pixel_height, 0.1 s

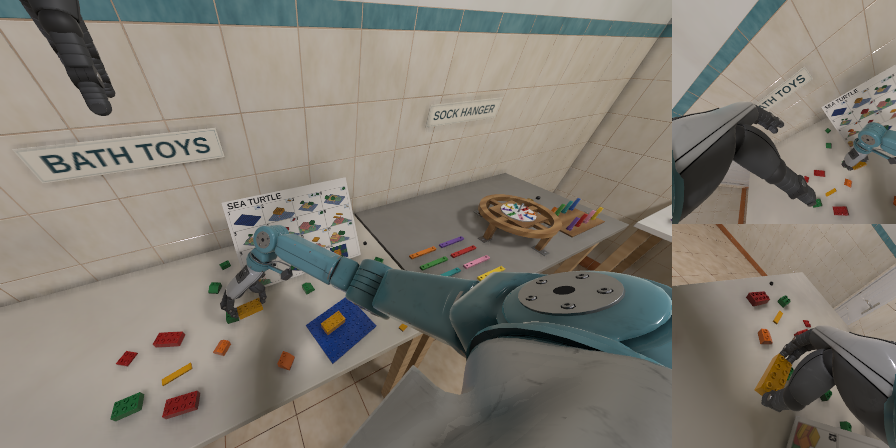R -245 567 354, -1 100 0, -87 -1 -50, 57, tips 15 12 125, 23 84 126, 7 84 125. L -246 35 266, 0 100 0, 63 0 -77, 96, tips 15 12 123, 21 -106 124, 4 -106 125. Base. Camera 634, 0 62 79, 100 0 0

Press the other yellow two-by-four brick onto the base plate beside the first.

R248305066500500500485t502537491i498479497m500480495 L094092598500500500500 B493490500
